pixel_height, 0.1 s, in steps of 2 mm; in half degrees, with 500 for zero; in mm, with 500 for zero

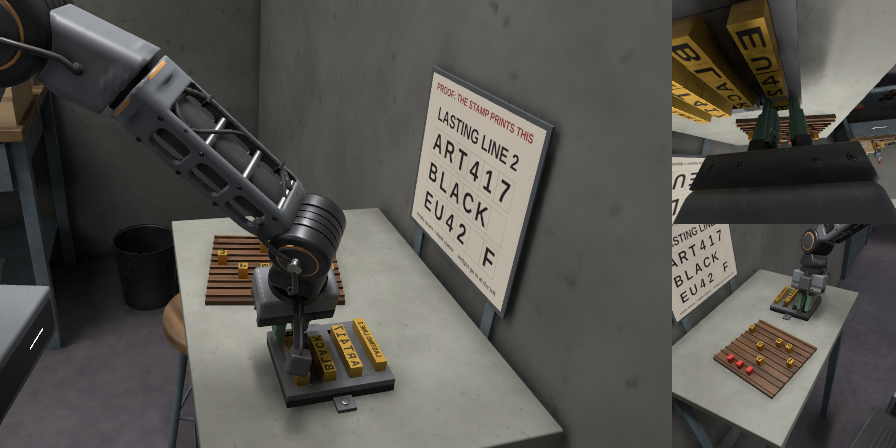R -28 466 612, -11 92 38, -95 1 -30, 15. Camera 1369, 4 45 89, 100 -8 0

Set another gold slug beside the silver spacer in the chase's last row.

R286325451500500500515
